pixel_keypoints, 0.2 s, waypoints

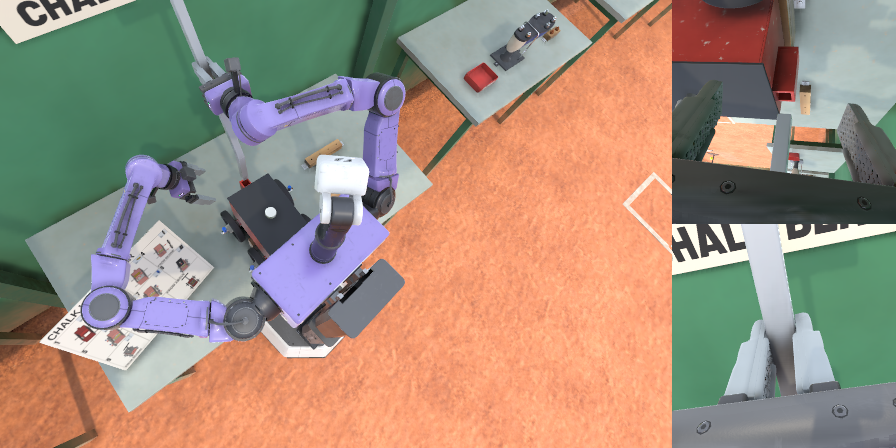R -301 -356 797, -63 -70 32, 77 -55 31, 20. L -403 -116 1075, 40 7 92, -40 -89 24, 94. Base. Camera 1321, 15 -32 -93

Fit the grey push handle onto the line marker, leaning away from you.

R397316505363274507374266503 L337431500363417501375468499
